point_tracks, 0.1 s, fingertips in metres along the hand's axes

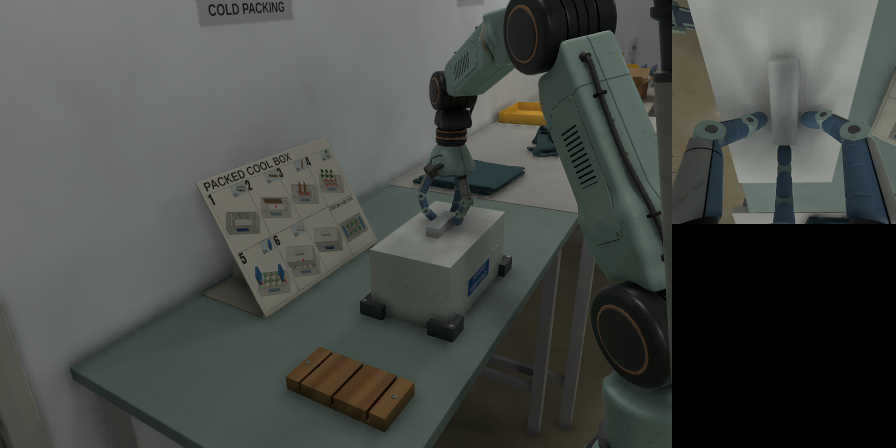R 232 -20 1080, 4 93 36, -42 -31 85, 44, tips 0 -30 146, 26 15 146, -25 15 145. Base. Camera 566, -6 -92 -38
0: (449.4, 156.7, 1.036)
1: (456.9, 218.2, 1.053)
2: (438.2, 209.0, 1.107)
3 thumb: (0.000, -0.030, 0.146)
4 index: (0.026, 0.015, 0.146)
5 middle: (-0.025, 0.015, 0.145)
base: (0.000, 0.000, 0.000)

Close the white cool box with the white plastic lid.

0: (450.8, 143.4, 1.021)
1: (460.9, 207.6, 1.032)
2: (435.5, 194.6, 1.104)
3 thumb: (0.000, -0.041, 0.146)
4 index: (0.036, 0.021, 0.147)
5 middle: (-0.035, 0.021, 0.146)
